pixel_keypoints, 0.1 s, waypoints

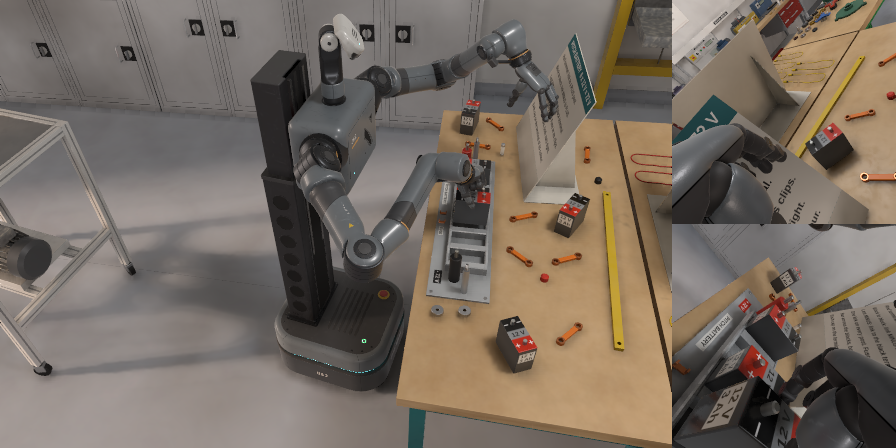R 400 -79 1641, 39 72 57, 34 -69 63, 26, tips 17 16 124, 26 73 125, 6 45 63, -14 42 57. L 566 -336 1659, 6 72 69, -75 -42 51, 96, tips 17 13 122, 29 -106 123, 6 -107 125, -18 -107 121. Base. Camera 1229, -7 -73 -68

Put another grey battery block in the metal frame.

R627409498635463502637452497t505533491i497468488m500500500r500499500 L698273500673319499709337499 B500500500
